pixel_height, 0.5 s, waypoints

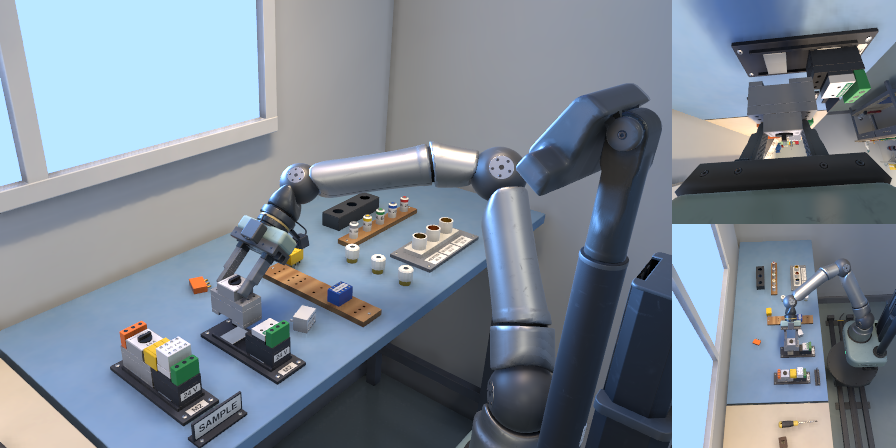R -168 571 938, -50 64 -59, 76 0 -65, 46. Base. Camera 698, 1 43 90, 100 -2 0

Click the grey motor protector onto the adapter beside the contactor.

R235299095500500501490
